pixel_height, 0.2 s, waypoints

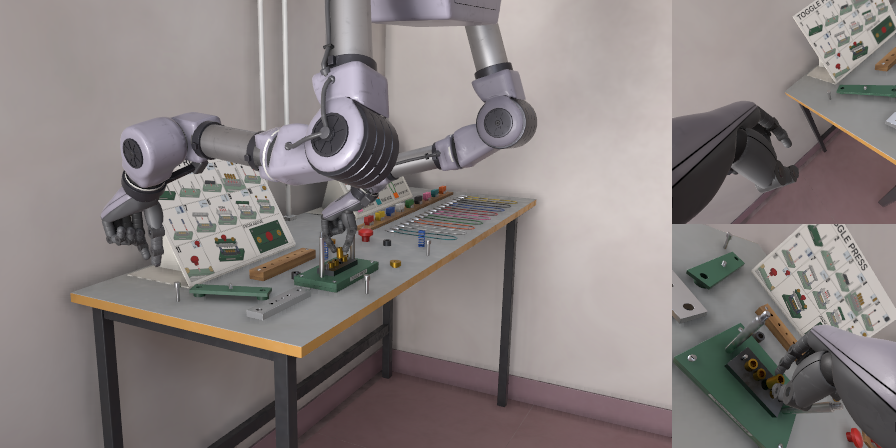R 8 425 1587, 6 98 17, -94 -1 35, 3, tips 15 34 124, 21 59 125, 5 45 63, -12 43 55, -28 40 51. L -309 315 1124, 10 99 10, 71 0 -70, 15, tips 15 -25 124, 22 -67 126, 5 -44 74, -11 -40 66, -27 -38 59. Base. Camera 496, 0 23 97, 100 0 0

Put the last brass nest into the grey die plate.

R339249063500500500497t501506499i500493498m500500500r500499501l500500500 L147254181500500500500t500500500i500500500m500500500r500500500l500500500 B500500500
